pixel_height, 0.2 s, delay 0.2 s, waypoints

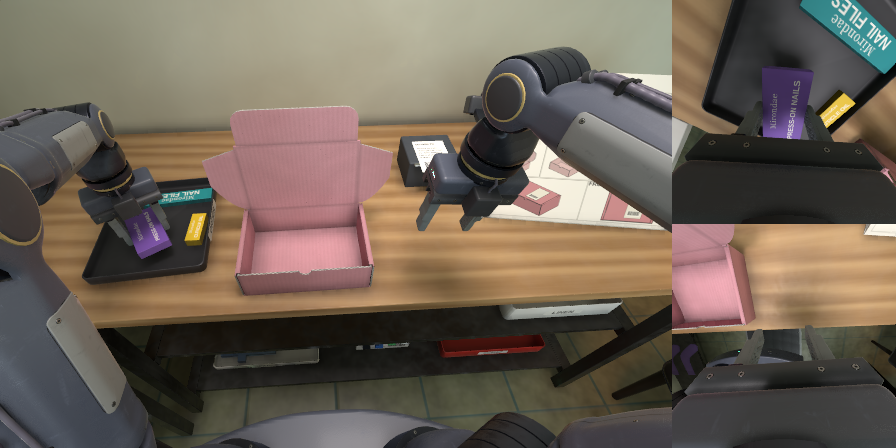R 165 368 327, -10 99 14, 99 9 7, 60. L -371 487 410, 0 100 0, 81 0 58, 57. Base. Camera 540, 0 75 66, 100 0 0

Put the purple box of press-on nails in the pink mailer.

R443221171500500499500 L139215100500500500498 B500500500
